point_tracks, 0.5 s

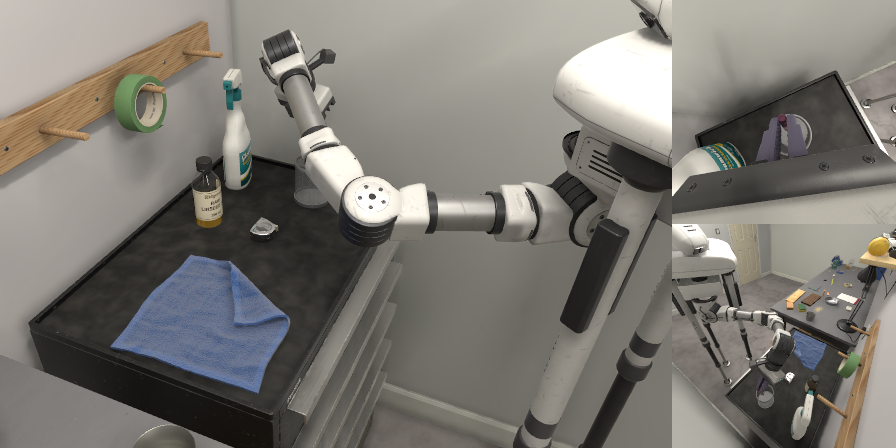R -38 -212 1278, 26 45 85, 83 35 -44, 10. Camera 754, 5 -81 -58
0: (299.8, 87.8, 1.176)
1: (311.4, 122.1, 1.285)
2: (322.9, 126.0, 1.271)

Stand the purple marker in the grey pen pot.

0: (299.5, 90.3, 1.179)
1: (313.2, 125.1, 1.286)
2: (320.9, 127.7, 1.277)
